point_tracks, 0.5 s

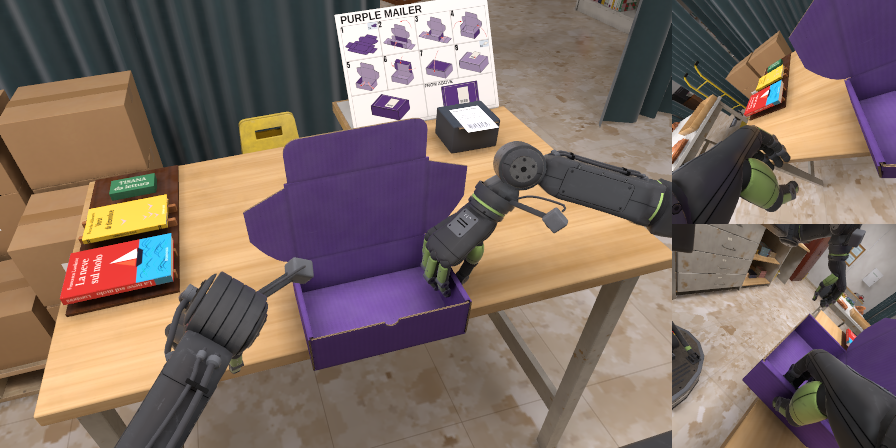R 190 103 805, 3 77 64, -90 30 -32, 3, tips 16 37 124, 19 57 125, 3 54 125, -13 51 121, -28 52 109. L -152 179 671, 6 76 65, 65 47 -60, 28, tips 15 -25 124, 21 -68 125, 4 -68 126, -12 -69 122, -27 -71 109. Base. Camera 1461, -6 -76 -64
0: (459.8, 230.0, 0.728)
1: (456.0, 283.0, 0.809)
2: (444.4, 287.8, 0.801)
3: (0.016, 0.037, 0.124)
4: (0.019, 0.057, 0.125)
5: (0.003, 0.054, 0.125)
6: (-0.013, 0.051, 0.121)
7: (-0.028, 0.052, 0.109)
10: (204.4, 295.8, 0.593)
11: (233.8, 364.6, 0.657)
12: (215.8, 342.8, 0.686)
13: (0.015, -0.025, 0.124)
14: (0.021, -0.068, 0.125)
15: (0.004, -0.068, 0.126)
16: (-0.012, -0.069, 0.122)
17: (-0.027, -0.071, 0.109)
base: (0.000, 0.000, 0.000)

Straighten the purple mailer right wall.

0: (487.2, 207.8, 0.764)
1: (480.1, 261.2, 0.843)
2: (470.8, 264.9, 0.837)
3: (0.019, 0.068, 0.109)
4: (0.020, 0.039, 0.117)
5: (0.004, 0.046, 0.120)
6: (-0.012, 0.048, 0.120)
10: (204.7, 295.5, 0.594)
11: (234.1, 364.5, 0.657)
12: (216.0, 342.6, 0.686)
14: (0.021, -0.069, 0.125)
15: (0.004, -0.069, 0.126)
17: (-0.027, -0.070, 0.109)
